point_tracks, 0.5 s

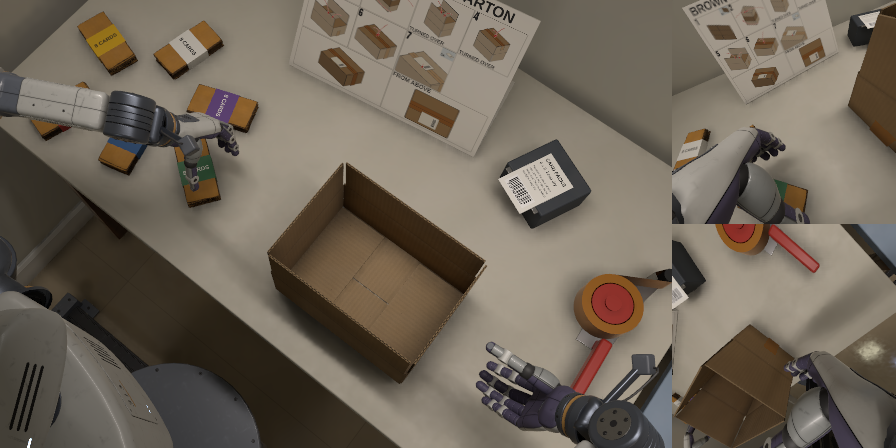R 227 198 1064, -78 -50 39, 16 44 88, 96, tips 15 -12 123, 21 105 125, 4 106 126, -13 107 122, -28 104 102. L -220 -104 1321, 12 63 77, -60 66 -45, 86, tips 15 4 125, 21 -97 126, 4 -97 125, -12 -98 122, -28 -98 106. Base. Camera 1317, 0 -33 -94
0: (566.5, 409.2, 1.018)
1: (493.0, 348.3, 1.013)
2: (490.9, 370.4, 1.116)
3: (0.015, -0.012, 0.123)
4: (0.021, 0.105, 0.125)
5: (0.004, 0.106, 0.126)
6: (-0.013, 0.107, 0.122)
7: (-0.028, 0.104, 0.102)
10: (194.8, 115.5, 1.229)
11: (192.3, 183.9, 1.297)
12: (231.9, 146.7, 1.345)
13: (0.015, 0.004, 0.125)
14: (0.021, -0.097, 0.126)
15: (0.004, -0.097, 0.125)
16: (-0.012, -0.098, 0.122)
17: (-0.028, -0.098, 0.106)
base: (0.000, 0.000, 0.000)

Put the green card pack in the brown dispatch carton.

0: (566.6, 409.1, 1.018)
1: (493.1, 348.3, 1.013)
2: (491.0, 370.4, 1.116)
4: (0.021, 0.106, 0.124)
5: (0.004, 0.106, 0.125)
6: (-0.012, 0.107, 0.122)
7: (-0.028, 0.104, 0.103)
10: (190.9, 120.0, 1.238)
11: (172.4, 171.8, 1.328)
12: (225.3, 148.4, 1.358)
16: (-0.012, -0.097, 0.122)
